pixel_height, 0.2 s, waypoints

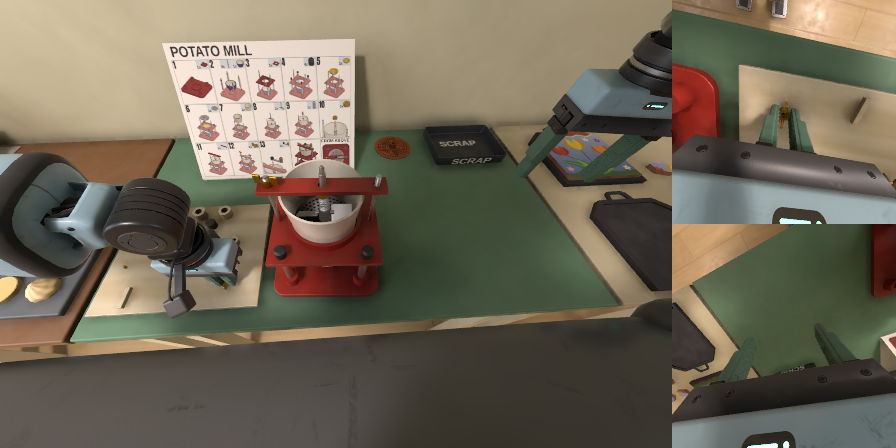R 326 229 249, 1 100 0, -99 1 11, 81. L -216 425 153, 1 100 -1, -100 1 -1, 15. Base. Head -4 56. Camera 453, 0 83 55, 100 0 0

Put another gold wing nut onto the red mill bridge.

R557169223 L221274048499500500485 B500500500 E500499
